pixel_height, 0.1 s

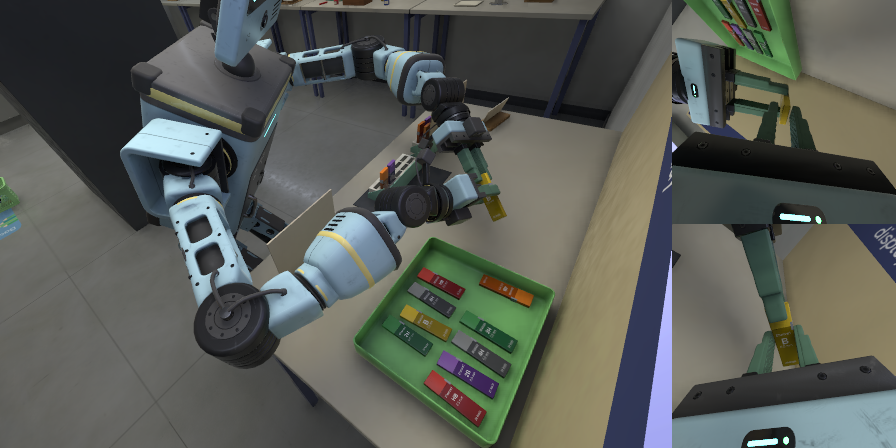R 240 431 456, 85 34 40, 48 -82 -32, 28. L 240 416 494, 22 47 -86, 85 34 40, 18. Base. Camera 582, -10 72 69, 99 13 0

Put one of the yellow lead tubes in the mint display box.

R484194151500500500493 L481178164500500500493
